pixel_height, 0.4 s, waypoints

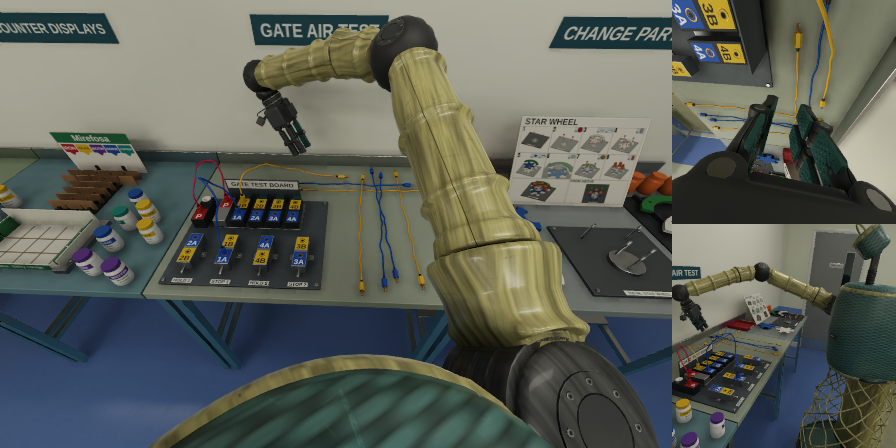R -122 474 815, 45 88 -16, 32 1 95, 28. Base. Head -30 46. Camera 670, 0 72 69, 100 0 0

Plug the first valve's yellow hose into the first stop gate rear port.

R330153125492476453500 B500500500 E501500
